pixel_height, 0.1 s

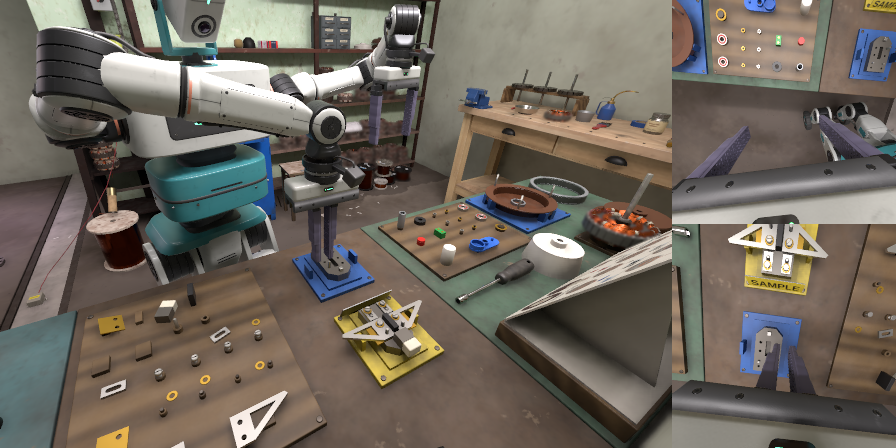R -19 378 509, 0 100 0, -88 0 -48, 16. L 154 225 843, 0 100 0, -74 0 -68, 128. Base. Camera 444, 1 52 85, 100 -2 0

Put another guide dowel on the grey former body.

R301254077500500500500 L390134219 B500500500
